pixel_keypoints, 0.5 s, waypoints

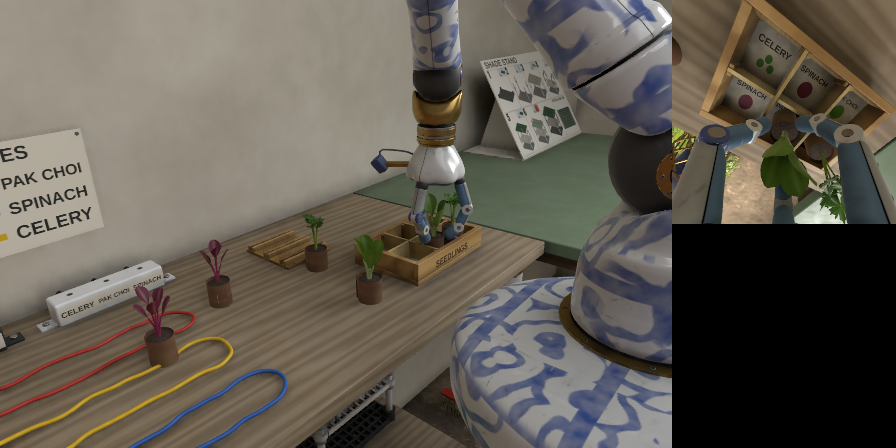R 164 11 845, 5 93 38, 65 -31 69, 34, tips 0 -25 146, 22 11 146, -22 11 146. Base. Camera 1186, -5 -93 -37

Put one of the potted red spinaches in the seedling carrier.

R598395495584510487607489503t500490501i508507501m492506501 B500499500
